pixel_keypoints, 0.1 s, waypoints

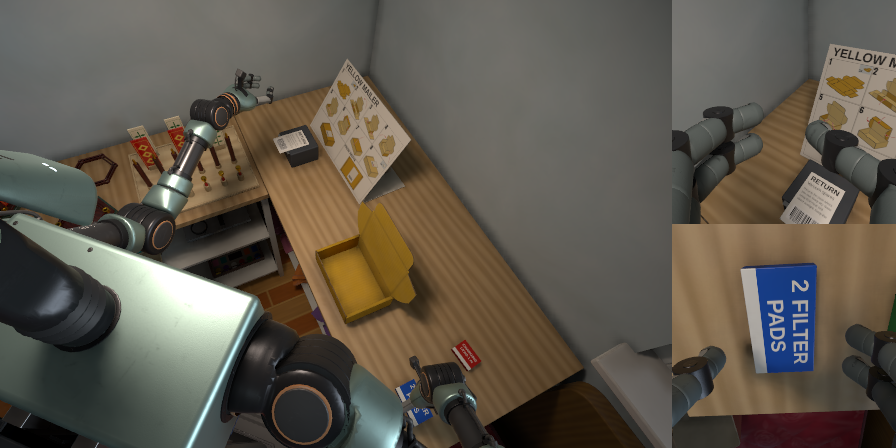R 212 448 925, -1 56 83, 91 -34 24, 80, tips 0 -49 146, 12 49 147, -12 48 147. L -214 -402 1066, 41 -57 71, 86 50 -9, 28, tips 0 23 146, 12 -22 146, -12 -22 146. Base. Camera 1082, 4 -50 -86

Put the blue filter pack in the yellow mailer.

R588750522563774521593750518t500503500i500497500m500497500 L401314498431298499420289498t500499499i500500500m500501499 B500500500
